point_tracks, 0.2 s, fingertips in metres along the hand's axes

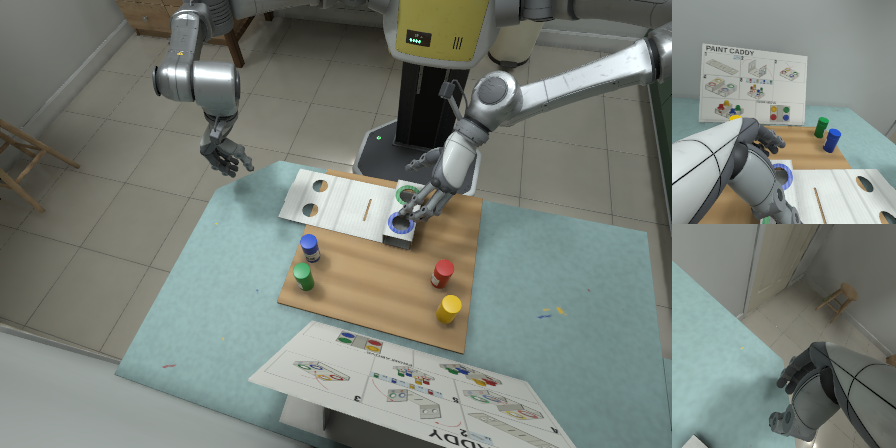R -227 -131 860, 43 50 75, -88 6 46, 34, tips 14 25 134, 24 76 135, 6 76 135, -11 77 131. L 150 -74 758, -58 32 75, 11 -88 46, 101, tips 9 8 134, 25 -110 135, 7 -109 135, -12 -110 131. Base. Camera 1524, -7 -50 -86
0: (203.3, 132.6, 0.770)
1: (247.8, 166.1, 0.848)
2: (230.2, 169.1, 0.873)
3 thumb: (0.014, 0.025, 0.134)
4 index: (0.024, 0.076, 0.135)
5 middle: (0.006, 0.076, 0.135)
6 ring: (-0.011, 0.077, 0.131)
10: (454.7, 161.7, 0.668)
11: (407.6, 164.0, 0.786)
12: (406.7, 212.9, 0.730)
13 thumb: (0.009, 0.008, 0.134)
14 index: (0.025, -0.110, 0.135)
15 middle: (0.007, -0.109, 0.135)
16 ring: (-0.012, -0.110, 0.131)
base: (0.000, 0.000, 0.000)

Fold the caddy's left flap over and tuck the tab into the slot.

0: (226.1, 144.3, 0.781)
1: (268.2, 176.2, 0.859)
2: (250.2, 178.9, 0.884)
5 middle: (0.006, 0.075, 0.135)
10: (458.0, 168.4, 0.668)
11: (411.5, 165.7, 0.787)
12: (402.4, 213.2, 0.727)
13 thumb: (0.009, 0.010, 0.134)
14 index: (0.025, -0.111, 0.136)
15 middle: (0.007, -0.111, 0.135)
16 ring: (-0.012, -0.112, 0.131)
